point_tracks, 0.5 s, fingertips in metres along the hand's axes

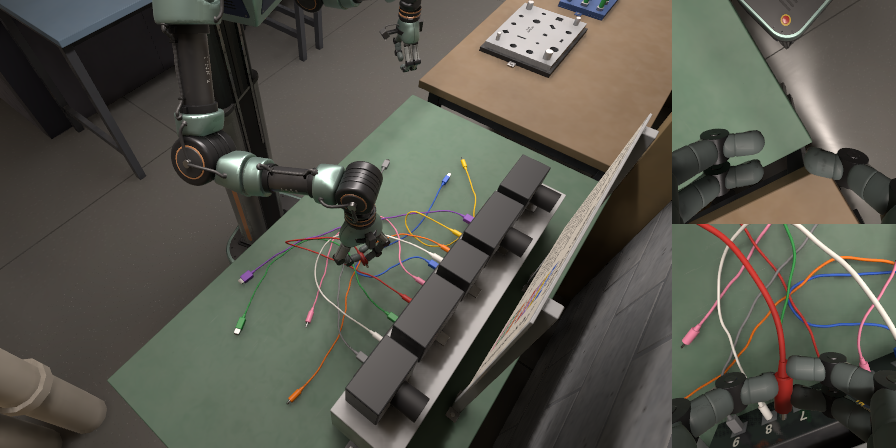R 55 74 929, 6 58 81, 87 -43 23, 5, tips 0 -12 128, 12 9 130, -12 11 131. L 201 -476 1282, 2 57 82, -31 -78 55, 26, tips 0 22 130, 12 -21 130, -12 -21 130. Base. Camera 954, -2 -57 -82
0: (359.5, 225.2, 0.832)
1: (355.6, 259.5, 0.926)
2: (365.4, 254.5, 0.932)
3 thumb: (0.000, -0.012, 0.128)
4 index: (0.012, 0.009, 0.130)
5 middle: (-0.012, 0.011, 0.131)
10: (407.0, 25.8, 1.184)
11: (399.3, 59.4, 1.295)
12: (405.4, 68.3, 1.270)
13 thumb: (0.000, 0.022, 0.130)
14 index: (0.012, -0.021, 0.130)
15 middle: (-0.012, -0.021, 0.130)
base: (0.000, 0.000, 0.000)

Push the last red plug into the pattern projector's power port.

0: (419.1, 184.4, 0.847)
1: (411.1, 222.3, 0.941)
2: (416.2, 216.4, 0.949)
3 thumb: (0.000, 0.000, 0.121)
4 index: (0.012, -0.001, 0.124)
5 middle: (-0.012, -0.002, 0.123)
10: (407.0, 25.8, 1.184)
11: (399.3, 59.4, 1.295)
12: (405.3, 68.3, 1.270)
13 thumb: (0.000, 0.021, 0.130)
15 middle: (-0.012, -0.022, 0.130)
